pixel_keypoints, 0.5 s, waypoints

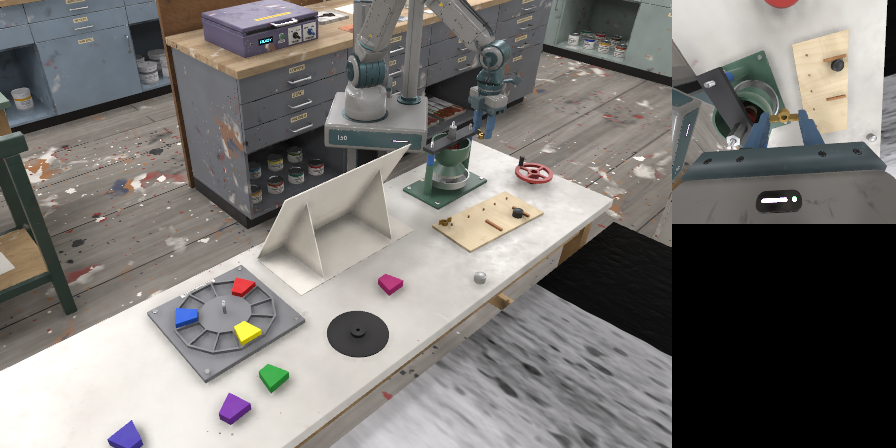R 430 -272 1633, 0 82 57, 46 51 -73, 41. Base. Camera 952, 0 -82 -58

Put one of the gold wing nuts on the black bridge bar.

R644280537637332534639342537 B500500500
